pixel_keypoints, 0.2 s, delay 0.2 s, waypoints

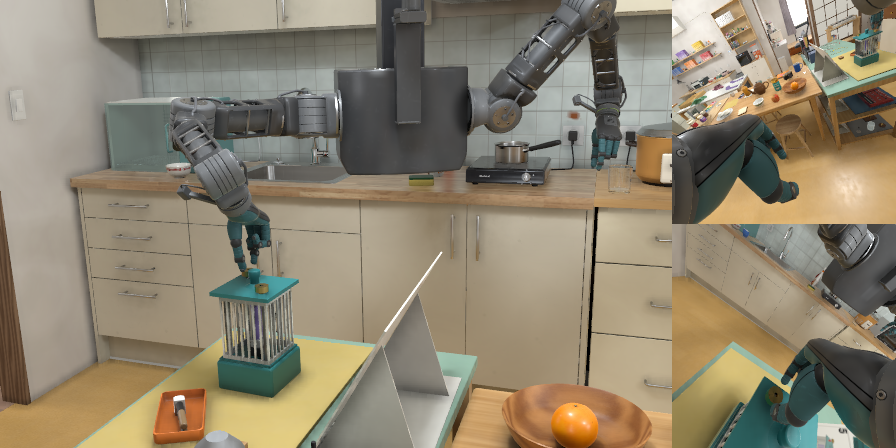R -176 75 1414, 5 97 23, 36 -23 90, 19, tips 15 23 124, 15 70 125, 6 43 74, -10 40 66. L 717 -165 1931, -14 96 24, 9 -23 97, 23, tips 15 -20 124, 15 -73 125, 7 -43 74, -10 -40 66. Base. Camera 644, -3 -97 -23

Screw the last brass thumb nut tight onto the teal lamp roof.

R409469500416559502407552499t500500500i500500500m500500500r500500500 L769346500756408502760412498t500500500i500500499m500500500r499500500 B500500500
